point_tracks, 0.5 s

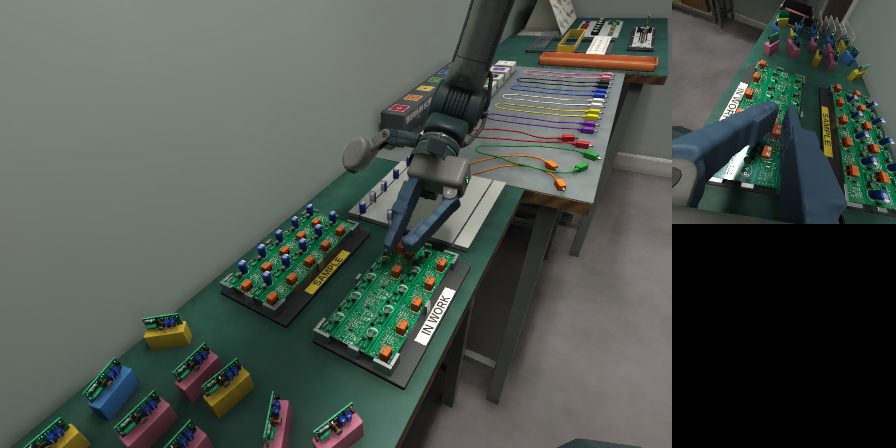R 87 28 558, -43 87 -23, -83 -28 49, 9. Base. Camera 424, -9 -80 -59
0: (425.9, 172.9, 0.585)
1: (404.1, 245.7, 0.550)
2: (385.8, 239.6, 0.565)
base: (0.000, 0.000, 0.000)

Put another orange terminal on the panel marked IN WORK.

0: (409.9, 201.9, 0.545)
1: (381.5, 281.0, 0.514)
2: (368.3, 275.6, 0.524)
